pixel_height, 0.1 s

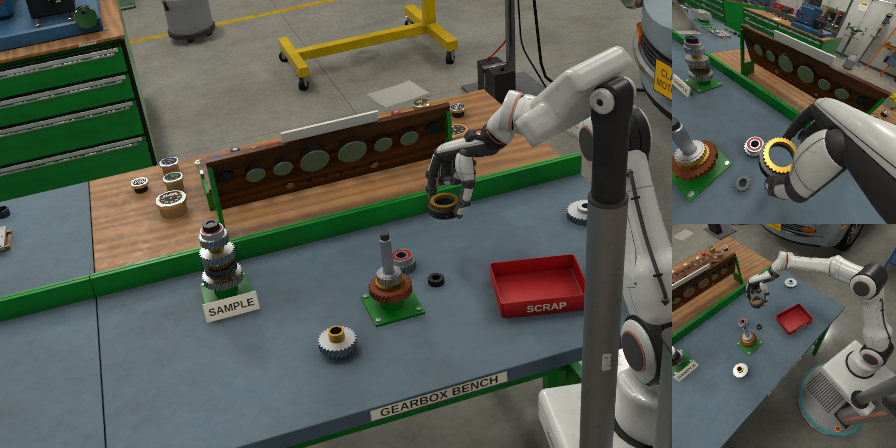R 128 1064 1755, -28 94 -19, -56 0 83, 48, tips 21 18 177, 22 112 178, 9 64 89, -14 61 79, -31 60 72. Base. Camera 1249, -6 53 85, 99 12 0

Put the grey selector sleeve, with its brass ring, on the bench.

R452212142501505500485t502529496i502470494m500499500r500500500l501500500 B500500500
